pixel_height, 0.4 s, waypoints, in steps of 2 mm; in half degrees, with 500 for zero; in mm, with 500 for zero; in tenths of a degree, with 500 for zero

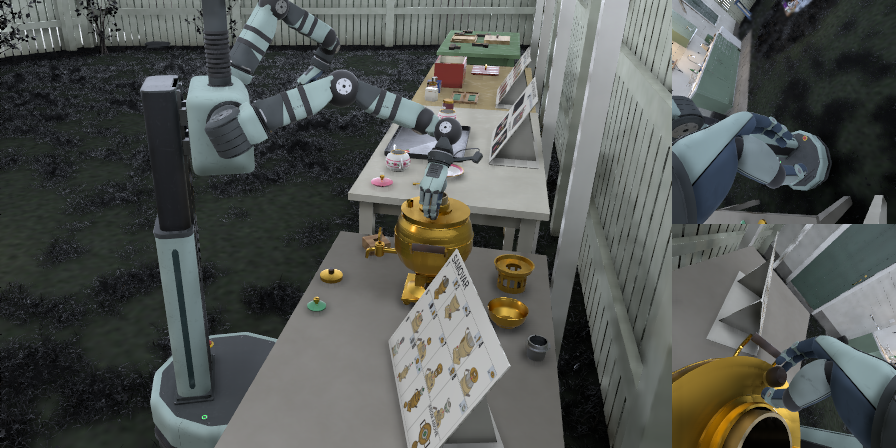R 246 634 1377, 0 100 6, -47 5 -88, 34, tips 12 16 104, 20 62 105, 5 62 105, -8 33 55. L -95 535 2102, 13 99 2, 97 -13 21, 35, tips 13 -15 104, 20 -63 105, 6 -63 106, -8 -33 55. Base. Camera 1611, 0 44 90, 100 0 0

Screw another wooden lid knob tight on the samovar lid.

R432210489512410499499t500500500i500500500m500500500r500500499 L308098538500501500501t500500500i500500500m500500500r500500499 B500500500
